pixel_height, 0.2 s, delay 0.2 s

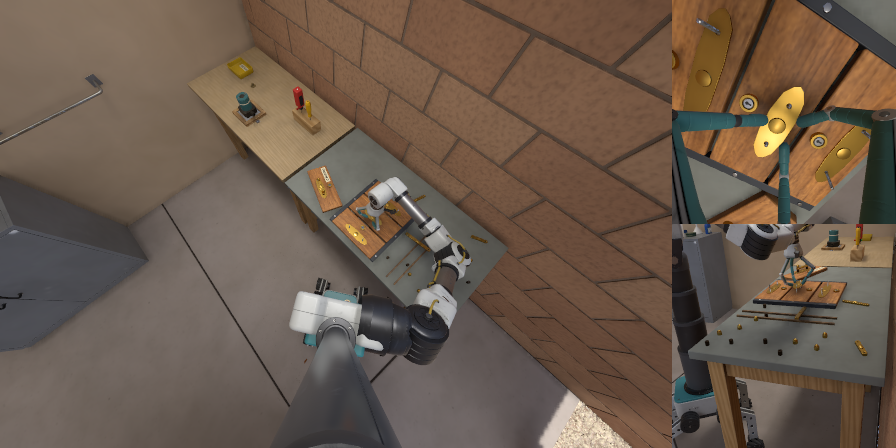R 182 1096 448, 2 100 5, -74 5 -68, 41, tips 0 -30 171, 22 13 170, -22 13 170. Base. Camera 1123, 0 93 36, 100 0 0

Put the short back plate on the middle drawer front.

R370220014500500500485t500507497i500495499m501495499 B500500500
